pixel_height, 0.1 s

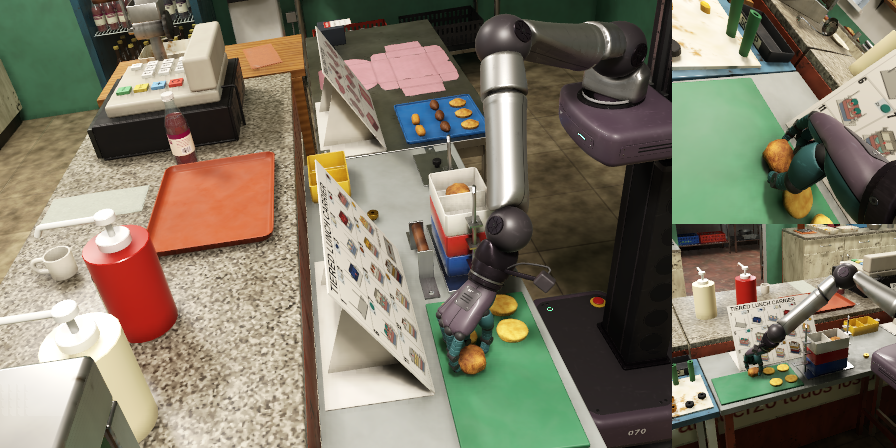R 126 836 764, 2 100 -3, -83 0 -56, 33, tips 15 12 124, 15 78 125, 6 43 68, -9 40 61, -21 39 55. Base. Camera 872, -7 56 82, 99 13 0

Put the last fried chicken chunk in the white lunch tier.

R468336083500500500485t500512499i501489499m500500498r500500498l500500499 B500500500
